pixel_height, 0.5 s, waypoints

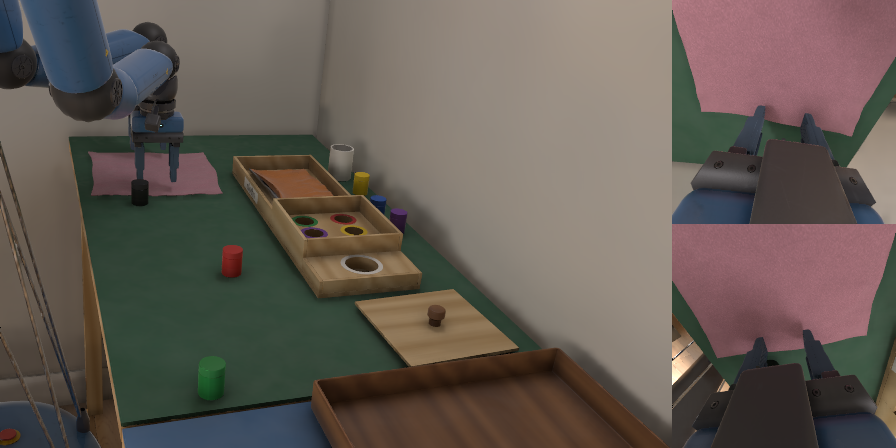R -299 536 1407, 0 100 0, 95 0 30, 53. L -359 537 1597, 0 100 0, -95 0 -30, 53. Base. Camera 563, 4 39 92, 99 -11 0

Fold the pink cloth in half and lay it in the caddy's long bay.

R156183007500500500499 L147151006500500500499
